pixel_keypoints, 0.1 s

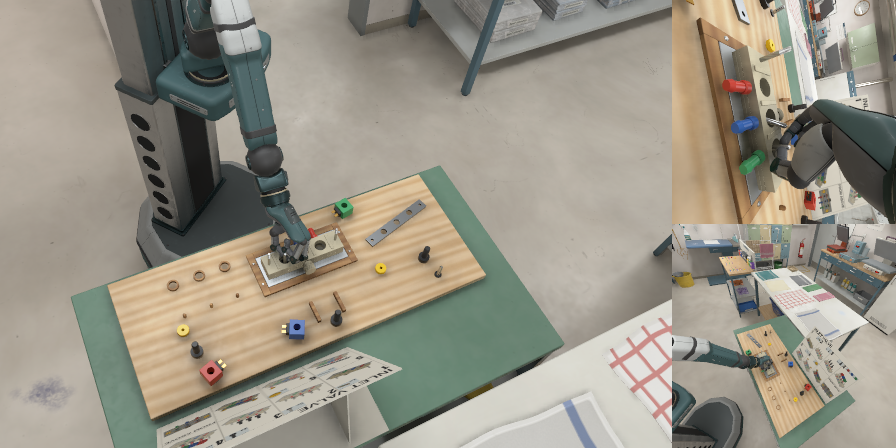R -115 82 1375, -30 82 48, 81 49 -33, 0, tips 17 34 106, 19 54 108, 7 43 66. Base. Camera 1264, 8 -54 -84

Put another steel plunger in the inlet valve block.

R463487500443548501454558499t500491500i499512499m500500502
